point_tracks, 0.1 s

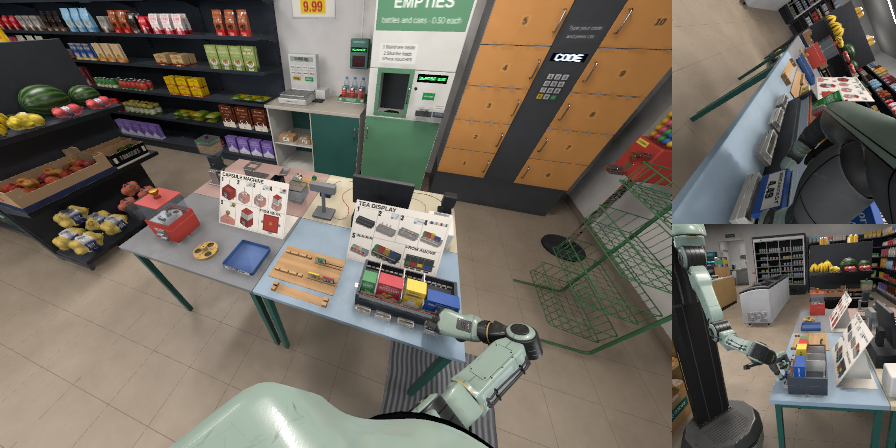R 369 377 820, -4 39 92, -93 -35 11, 30, tips 19 23 149, 20 90 150, 8 54 76, -14 52 68. Base. Head 51 43. Camera 896, 0 -73 -68
0: (453.9, 327.8, 0.710)
1: (443.4, 329.4, 0.817)
2: (429.9, 323.9, 0.823)
3: (0.019, 0.023, 0.149)
4: (0.020, 0.090, 0.150)
5: (0.008, 0.054, 0.076)
6: (-0.014, 0.052, 0.068)
base: (0.000, 0.000, 0.000)
head: (0.894, 0.752)

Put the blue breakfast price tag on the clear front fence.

0: (453.4, 328.0, 0.713)
1: (440.9, 329.0, 0.821)
2: (431.7, 325.3, 0.825)
3: (0.020, 0.034, 0.148)
4: (0.021, 0.081, 0.149)
5: (0.008, 0.053, 0.076)
head: (0.893, 0.752)
